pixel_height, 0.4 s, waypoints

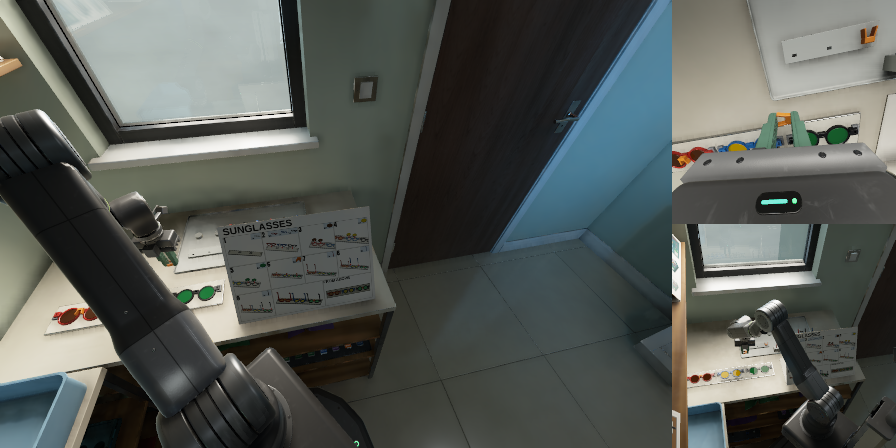R -528 695 518, 0 100 0, 99 0 10, 19. Base. Head -46 45. Camera 777, 0 71 70, 100 0 0

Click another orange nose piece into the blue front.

R155272078500413501481 B500500500
